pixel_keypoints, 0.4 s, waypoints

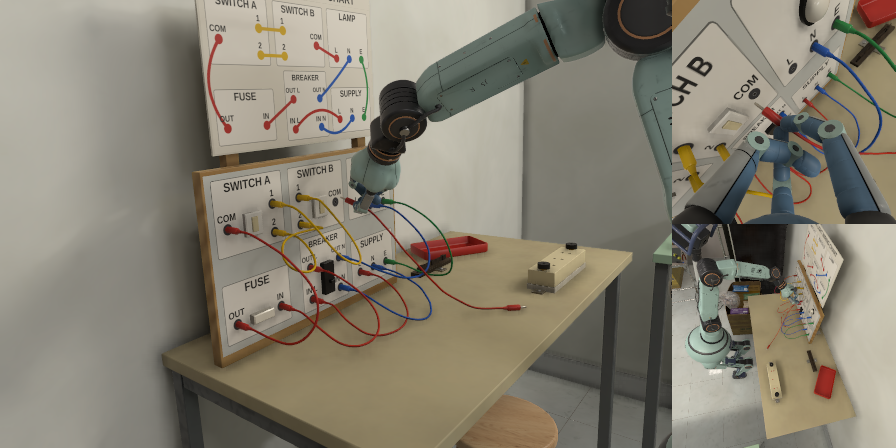R 47 -42 1041, -24 55 80, 79 59 -17, 12, tips 0 28 103, 7 0 142, -7 0 142. Base. Camera 425, -6 -98 -21

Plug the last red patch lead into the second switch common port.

R538406504517462503527472503t500500500i488499493m513498492
